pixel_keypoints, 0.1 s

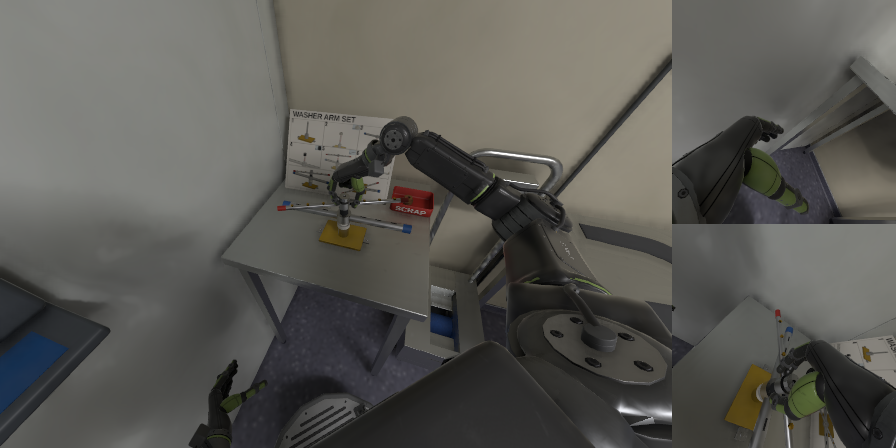R 29 -62 620, 0 71 70, -93 -26 27, 33, tips 17 24 124, 24 70 126, 7 74 126, -10 40 66, -22 39 59. L -244 414 616, 48 -27 84, 88 14 -46, 96, tips 15 12 123, 21 -106 124, 4 -106 125, -13 -107 122, -28 -104 102. Base. Head -24 45. Camera 1415, 0 -70 -71

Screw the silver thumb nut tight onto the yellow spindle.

R516396550521455545506450541t499500500i500499500m499496499r500500500l500500500 L369786501426737501397709501 B500500500 E500500
